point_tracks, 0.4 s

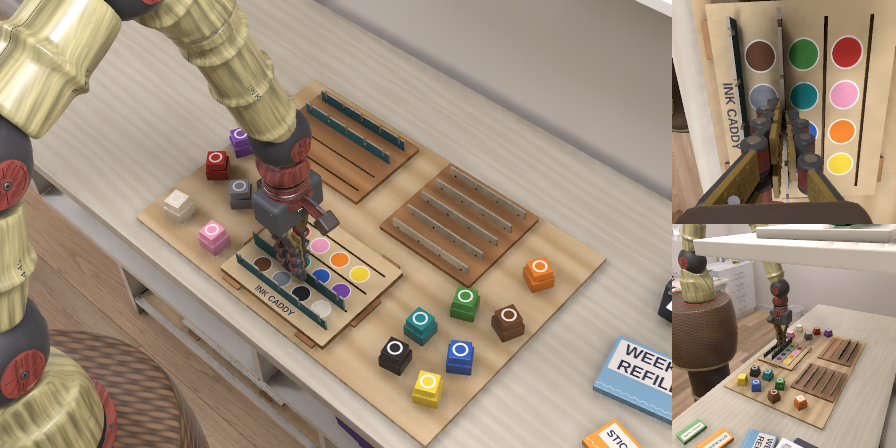R -59 57 1558, 5 61 79, 69 -59 42, 2. Base. Camera 2109, -7 -63 -77
0: (288.9, 210.8, 1.463)
1: (290.3, 265.6, 1.553)
2: (300.9, 256.5, 1.563)
base: (0.000, 0.000, 0.000)

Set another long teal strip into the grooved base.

0: (290.8, 212.9, 1.464)
1: (293.6, 267.8, 1.553)
2: (303.1, 259.6, 1.562)
